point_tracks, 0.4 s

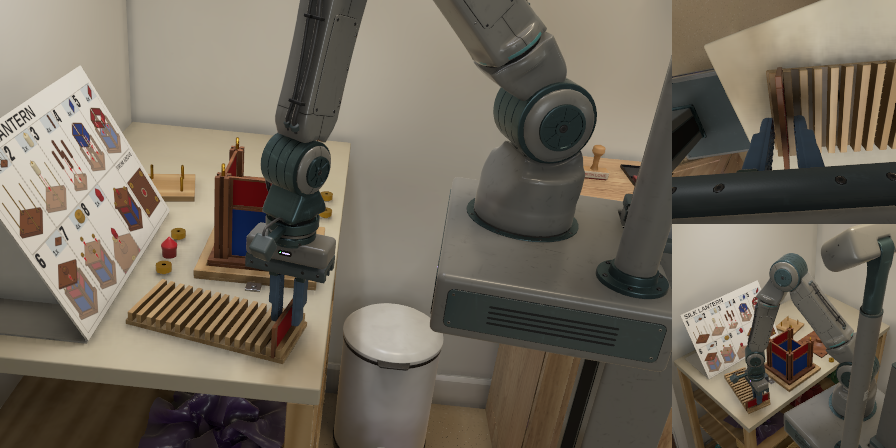R -68 124 1027, -8 90 44, -95 -19 23, 19. Base. Camera 619, 8 -89 -44
0: (290.8, 235.3, 0.975)
1: (299.5, 315.3, 1.023)
2: (273.1, 309.1, 1.032)
base: (0.000, 0.000, 0.000)

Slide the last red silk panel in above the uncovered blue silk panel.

0: (291.4, 235.6, 0.976)
1: (293.5, 314.0, 1.026)
2: (280.0, 310.8, 1.030)
